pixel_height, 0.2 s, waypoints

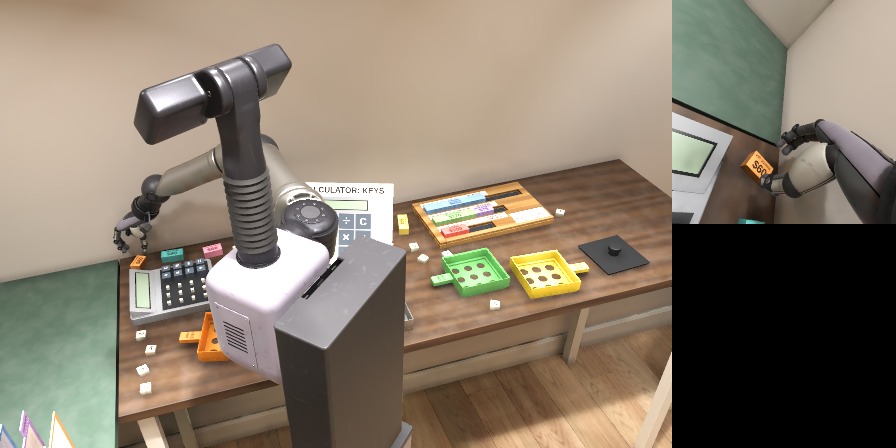R -552 933 1213, 0 100 0, -98 0 19, 38, tips 13 14 105, 20 65 105, 5 64 105, -8 34 55. Base. Camera 995, -3 59 81, 100 5 0

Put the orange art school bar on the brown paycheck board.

R135253044500500500501t500499499m500499500r500500500 B500500500
